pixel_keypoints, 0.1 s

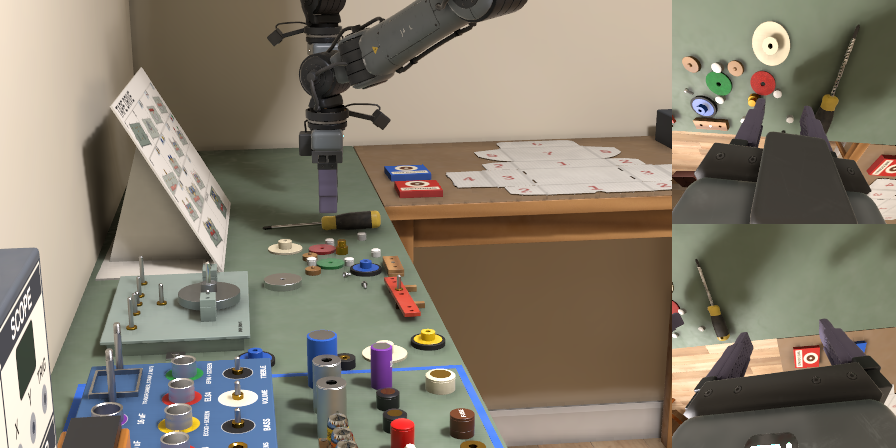R -23 -214 2038, 0 97 25, -14 -24 96, 94. L -12 -38 1800, 1 96 27, 1 -27 96, 52. Base. Camera 526, -2 -96 -27

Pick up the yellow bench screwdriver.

R486230500 L500344524500441523500456524 B500500500
